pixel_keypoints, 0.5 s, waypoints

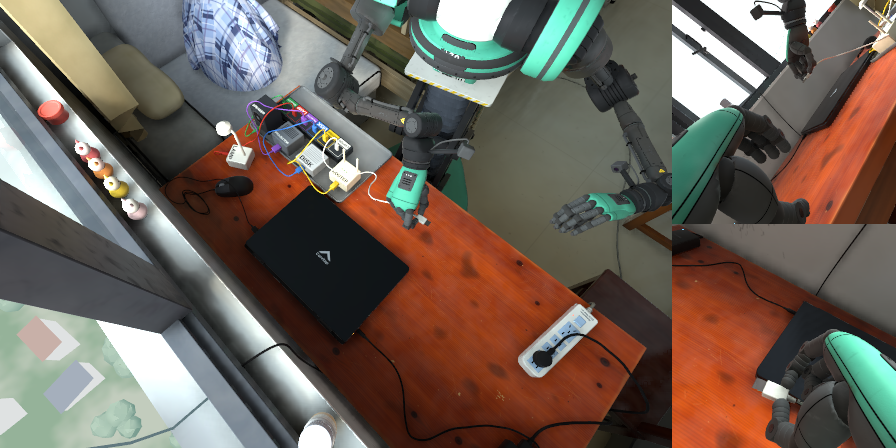R 194 -11 805, 33 56 76, -58 76 -30, 4, tips 18 33 107, 19 59 108, 7 45 62, -10 43 56, -22 42 51. L 556 2 828, -59 61 54, 78 26 57, 51, tips 15 -14 124, 21 -79 125, 4 -80 125, -12 -83 122, -28 -73 109. Base. Camera 878, -3 -41 -91

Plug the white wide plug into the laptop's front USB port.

R527397437541450446537457448t503527480i507473476m500500500r500500500l501499501 L774452500729504495719495506t500493500i500510500m500510500r500510500l500510500 B500500500
